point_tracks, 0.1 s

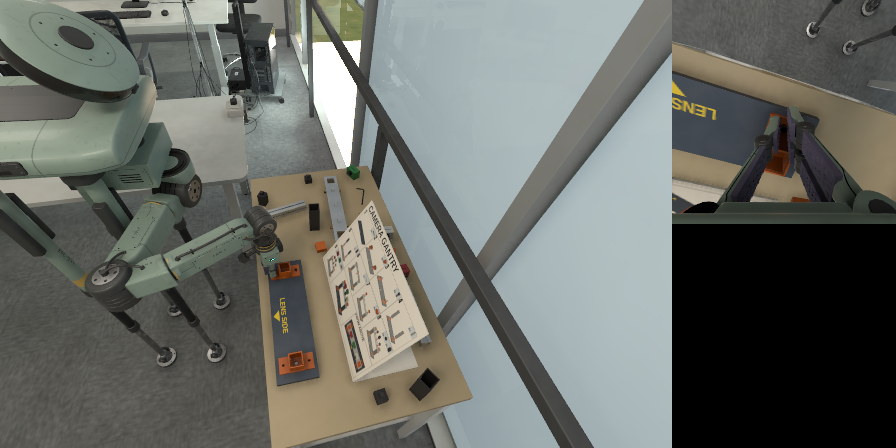R -212 155 1042, -3 65 76, -50 -67 56, 8. Base. Camera 939, 4 -65 -76
0: (265.7, 248.6, 0.952)
1: (272.2, 273.4, 1.035)
2: (268.9, 267.0, 1.050)
base: (0.000, 0.000, 0.000)

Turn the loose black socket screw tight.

0: (265.5, 248.0, 0.953)
1: (270.6, 272.2, 1.037)
2: (270.0, 267.1, 1.050)
